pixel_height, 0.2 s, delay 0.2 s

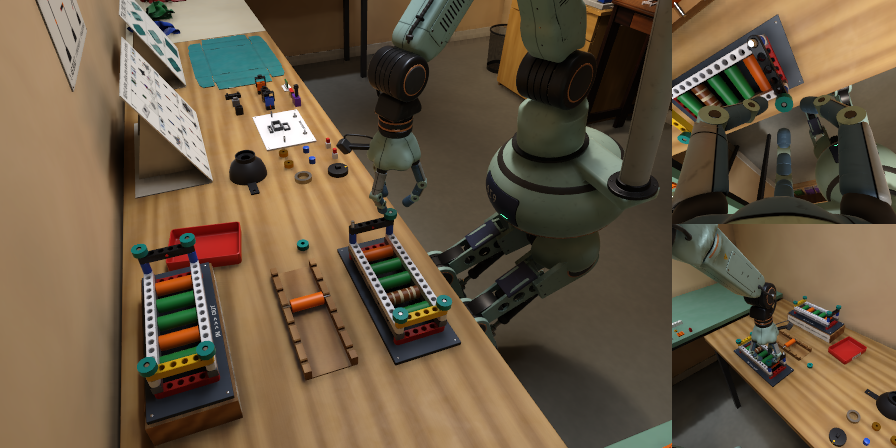R 91 552 743, 0 100 0, 59 0 80, 43, tips 0 -29 147, 25 15 146, -25 15 146. Base. Camera 683, -2 64 77, 100 3 0

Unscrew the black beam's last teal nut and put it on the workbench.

R390203119500500500491t500505500i496497500m504498500 B500500500
